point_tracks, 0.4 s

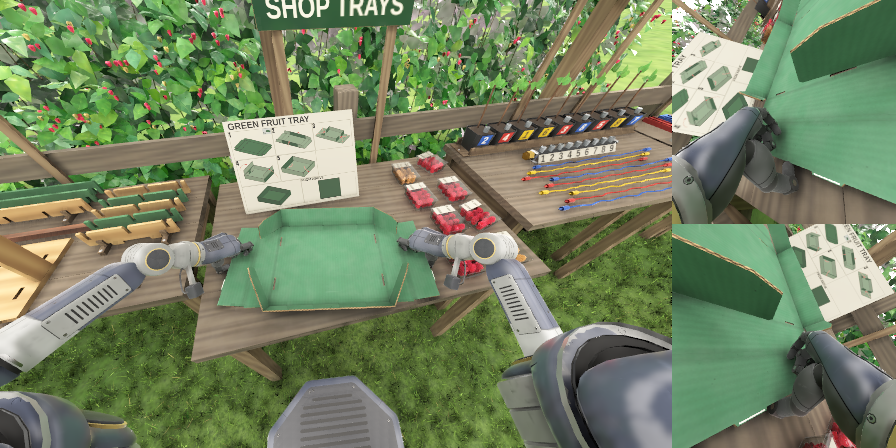R 236 97 685, 1 47 88, -78 -55 29, 28, tips 17 17 107, 16 77 108, 6 44 75, -10 40 66, -22 39 60. L -295 111 673, -3 47 88, -74 59 -34, 29, tips 16 -17 107, 16 -78 108, 6 -44 75, -10 -40 66, -22 -39 60. Base. Head -6 49. Camera 580, 0 -66 -75
0: (425.8, 239.1, 0.579)
1: (419.2, 259.6, 0.678)
2: (405.1, 250.2, 0.692)
3: (0.017, 0.017, 0.107)
4: (0.016, 0.077, 0.108)
5: (0.006, 0.044, 0.075)
6: (-0.010, 0.040, 0.066)
7: (-0.022, 0.039, 0.060)
10: (220.1, 244.8, 0.567)
11: (229.6, 265.3, 0.665)
12: (244.0, 254.9, 0.681)
13: (0.016, -0.017, 0.107)
14: (0.016, -0.078, 0.108)
15: (0.006, -0.044, 0.075)
16: (-0.010, -0.040, 0.066)
17: (-0.022, -0.039, 0.060)
base: (0.000, 0.000, 0.000)
head: (-0.099, 0.849)

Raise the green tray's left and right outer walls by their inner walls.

0: (426.1, 234.8, 0.565)
1: (419.2, 256.3, 0.664)
2: (404.9, 246.9, 0.678)
3: (0.018, 0.017, 0.106)
6: (-0.010, 0.040, 0.067)
7: (-0.021, 0.039, 0.060)
10: (219.8, 240.9, 0.554)
11: (229.9, 262.3, 0.652)
12: (244.3, 251.8, 0.668)
13: (0.019, -0.017, 0.106)
14: (0.016, -0.077, 0.108)
15: (0.006, -0.043, 0.074)
17: (-0.021, -0.039, 0.059)
head: (-0.101, 0.848)
